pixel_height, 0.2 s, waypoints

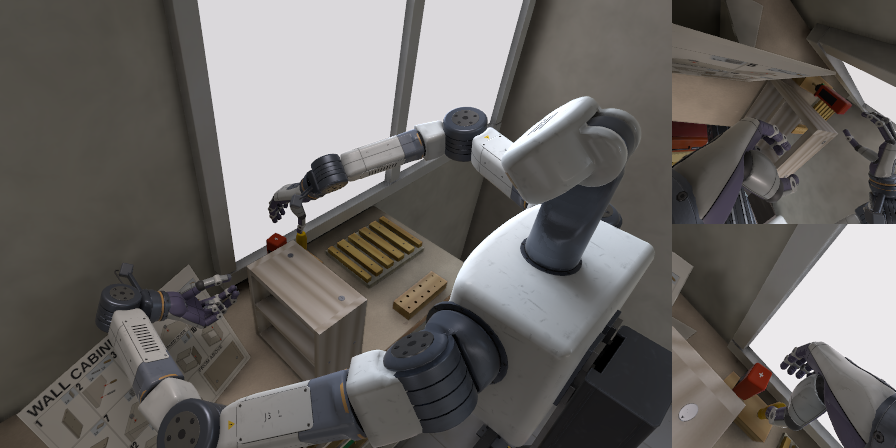R -98 760 916, -4 100 4, -85 -5 53, 59, tips 15 10 124, 21 84 126, 4 83 126, -13 84 122, -28 86 110. L -206 742 676, 87 -19 45, -13 -98 -17, 37, tips 15 -21 124, 23 -73 125, 7 -72 125, -10 -41 66, -21 -39 60. Base. Camera 1031, 2 64 77, 100 -4 0

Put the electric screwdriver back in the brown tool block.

R306212297500500500499t500500500i500500500m500500500r500500500 L228285289500500500501t500500500i500499500m500500500r500500499l499500500 B500500500
